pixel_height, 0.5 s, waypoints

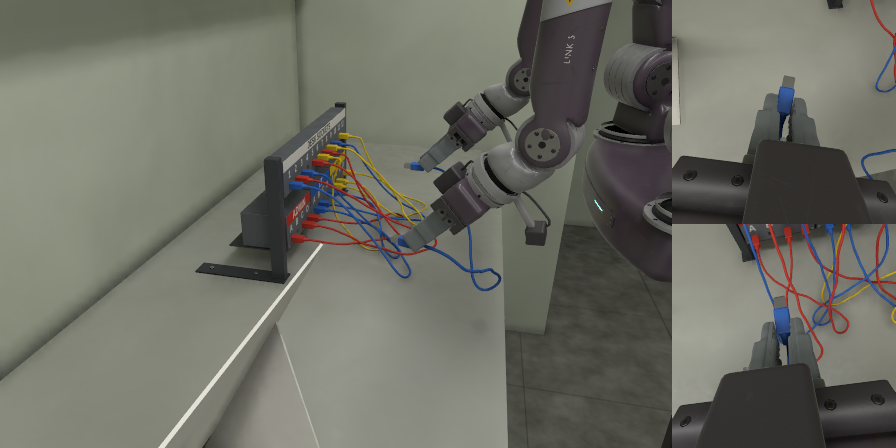R 171 315 975, -67 72 19, 27 0 96, 14. L 112 329 679, -58 73 37, 55 1 84, 14. Base. Camera 563, 0 41 91, 100 1 0

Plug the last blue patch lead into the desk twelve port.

R433154252500500500486 L405203268500464500487 B500500500
